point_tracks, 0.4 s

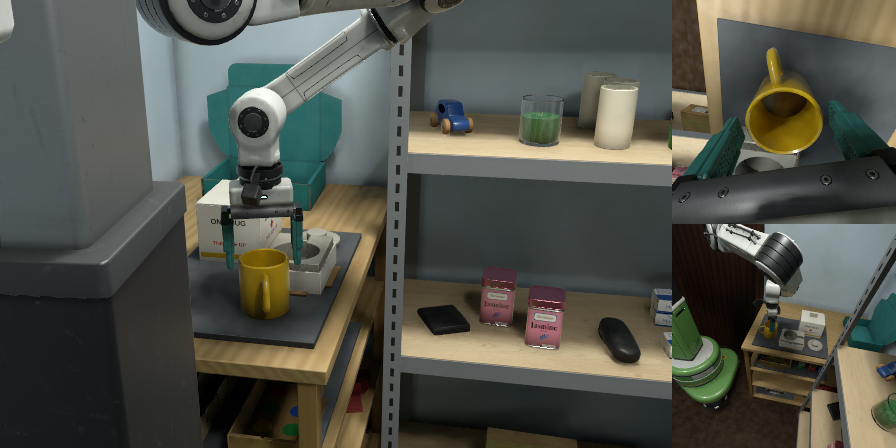R -115 52 1135, 0 94 35, -99 5 -13, 94. Base. Camera 552, 0 -94 -35
0: (259.6, 183.2, 1.093)
1: (298.5, 253.6, 1.143)
2: (226.4, 257.8, 1.128)
base: (0.000, 0.000, 0.000)

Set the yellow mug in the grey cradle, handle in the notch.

0: (259.9, 189.8, 1.097)
1: (298.6, 259.8, 1.146)
2: (226.7, 264.0, 1.132)
